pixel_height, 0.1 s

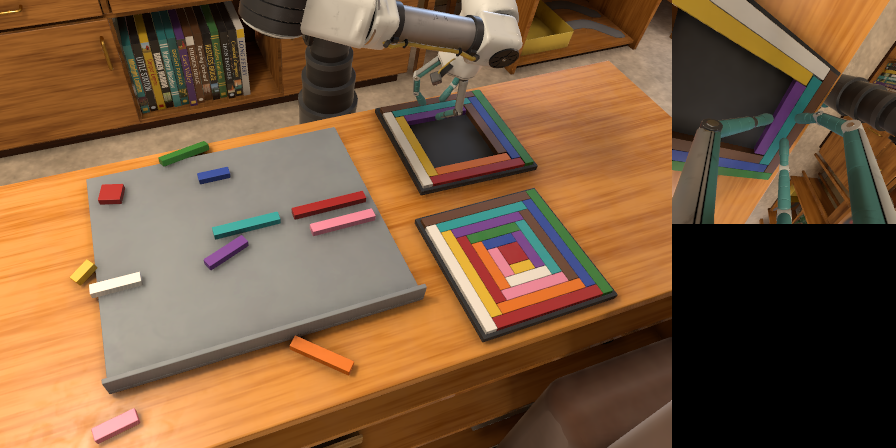R 237 733 922, -10 94 32, -28 -33 90, 37, tips 0 -25 200, 21 12 200, -22 13 200. Base. Camera 776, 3 78 63, 100 -4 0

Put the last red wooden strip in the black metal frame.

R423106063495499499501t500500500i500500500m500500500 B500500500
